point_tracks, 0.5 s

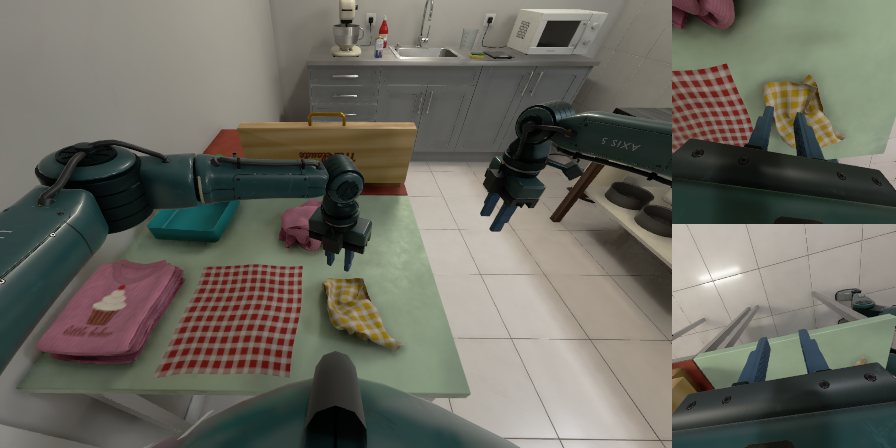R 339 -12 567, -1 74 68, -1 67 -74, 40. L 7 81 557, 0 73 68, 92 27 -28, 28. Base. Head 0 43. Camera 1349, 0 -73 -68
0: (517.2, 169.2, 0.486)
1: (485.0, 208.8, 0.589)
2: (496.8, 226.8, 0.545)
10: (339.2, 219.2, 0.475)
11: (348.8, 264.3, 0.550)
12: (328.0, 257.3, 0.564)
base: (0.000, 0.000, 0.000)
head: (-0.001, 0.752)

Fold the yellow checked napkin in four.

0: (517.1, 169.1, 0.486)
1: (484.9, 208.7, 0.589)
2: (496.7, 226.8, 0.545)
10: (349.5, 220.6, 0.484)
11: (356.3, 267.9, 0.552)
12: (339.0, 254.7, 0.579)
